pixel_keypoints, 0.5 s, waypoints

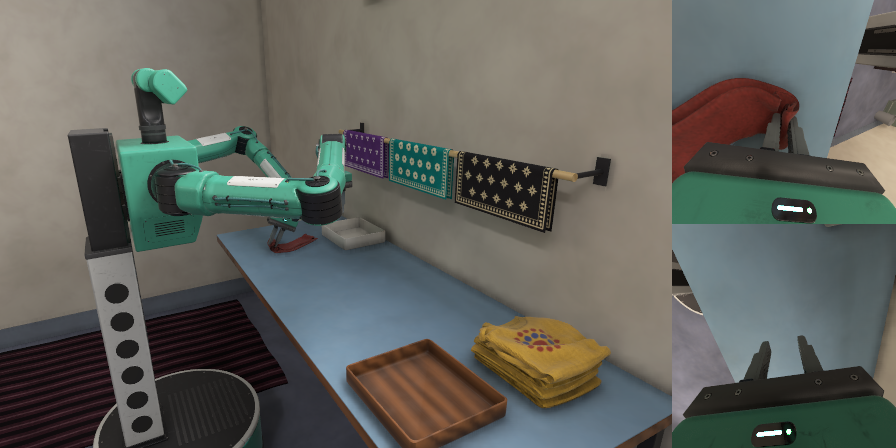R -5 -45 1437, 3 95 32, 89 -17 43, 40. L -247 74 1751, -41 90 15, -87 -33 -37, 12. Base. Camera 637, -3 -95 -31

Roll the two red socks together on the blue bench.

R496424500 L459492513437523502441527501 B500500500
